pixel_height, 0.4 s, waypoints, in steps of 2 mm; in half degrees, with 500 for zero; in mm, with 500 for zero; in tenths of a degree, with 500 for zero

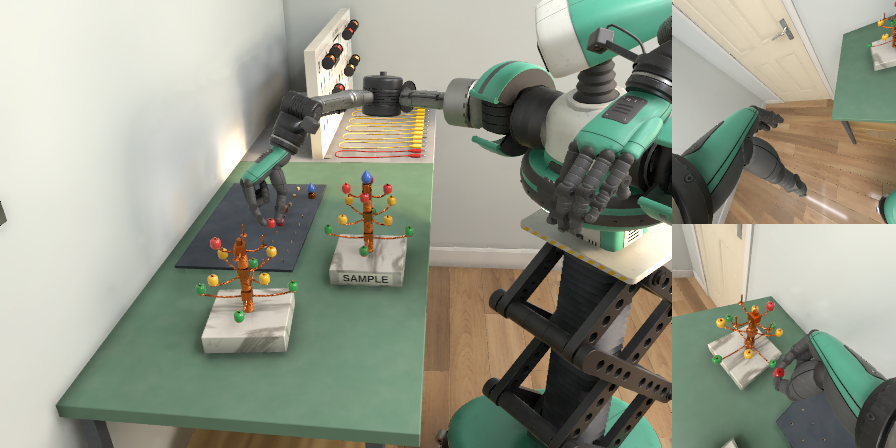R -160 544 1050, 9 97 -24, -93 0 -37, 5, tips 15 31 124, 16 59 125, 7 44 64, -10 41 57, -21 41 52. L 292 350 673, 0 100 0, 86 0 51, 96, tips 15 12 123, 21 -106 124, 4 -106 125, -13 -107 122, -28 -104 102. Base. Camera 1537, -3 47 88, 100 6 0

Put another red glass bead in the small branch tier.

R260214521500500500495t502511496i502490496m500501498r500500500l500500499 L591202594 B500500500
